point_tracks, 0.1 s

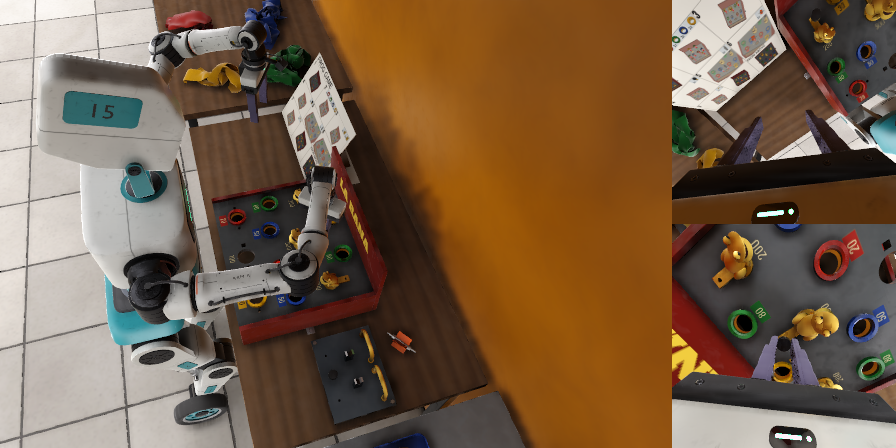R -47 23 1495, -6 55 83, -91 -38 19, 24. L -238 -357 1513, -6 55 83, -22 80 -55, 80. Base. Camera 1400, 6 -56 -83
0: (320.8, 207.7, 1.396)
1: (326.1, 233.2, 1.491)
2: (313.1, 227.7, 1.500)
10: (255.3, 76.4, 1.413)
11: (253.0, 118.6, 1.486)
12: (263.0, 96.8, 1.541)
base: (0.000, 0.000, 0.000)

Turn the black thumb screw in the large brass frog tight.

0: (321.1, 207.9, 1.395)
1: (322.0, 232.4, 1.492)
2: (317.2, 228.5, 1.499)
